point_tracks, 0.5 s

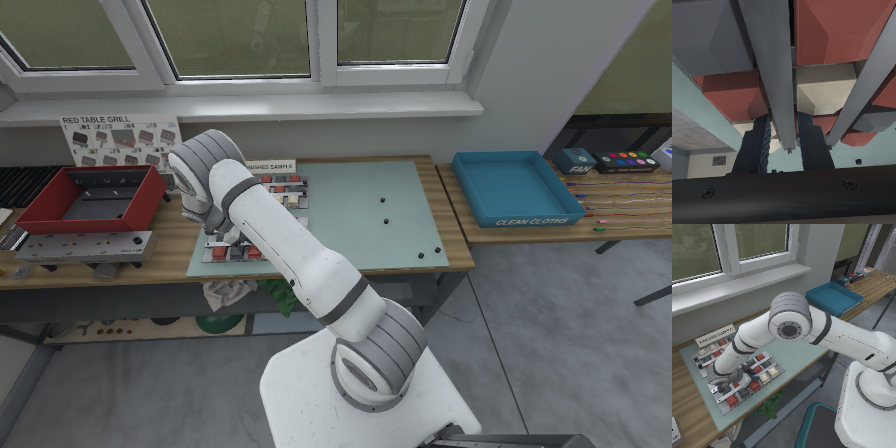R -248 54 907, 65 44 62, -5 -79 61, 23. Base. Head -27 52. Camera 793, 0 -62 -79
0: (229.3, 223.4, 0.834)
1: (260.5, 244.3, 0.894)
2: (262.0, 233.8, 0.920)
base: (0.000, 0.000, 0.000)
head: (-0.473, 0.908)

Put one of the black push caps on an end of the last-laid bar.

0: (239.3, 217.4, 0.806)
1: (269.6, 240.1, 0.869)
2: (270.6, 229.7, 0.896)
